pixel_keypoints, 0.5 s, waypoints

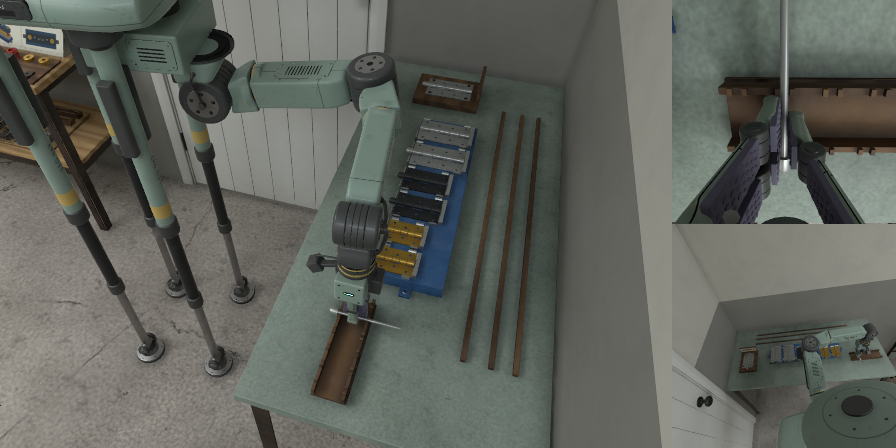R 34 166 968, 1 67 75, -30 71 -63, 5. Base. Camera 869, 0 -67 -75

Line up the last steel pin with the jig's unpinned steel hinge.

R524513506523569503520581507 B500500500
